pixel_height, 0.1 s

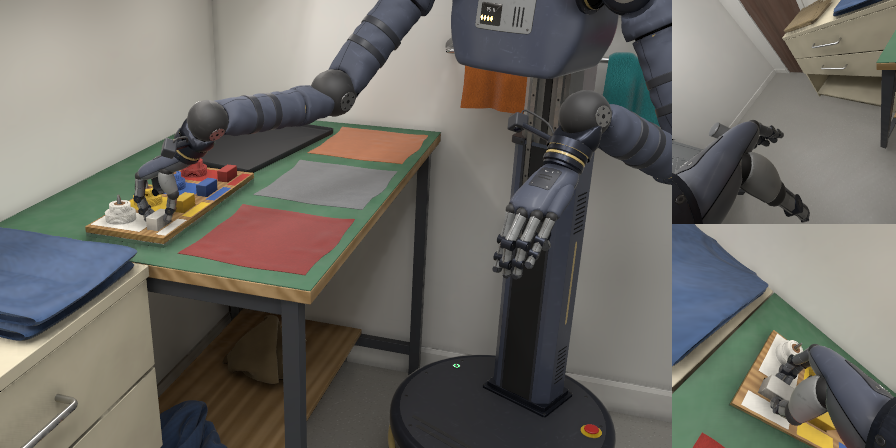R -339 552 1394, -4 100 2, -93 -4 35, 22, tips 15 27 124, 24 64 126, 7 64 126, -10 42 56, -22 42 51. L 280 483 1062, 0 100 0, 71 0 70, 96, tips 15 12 123, 21 -106 124, 4 -106 125, -13 -107 122, -28 -104 102. Base. Camera 596, 0 38 93, 100 0 0

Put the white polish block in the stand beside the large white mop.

R157214044500500500509t500495500i500507500m500507500r500500500l501500501 L523253114 B500500500
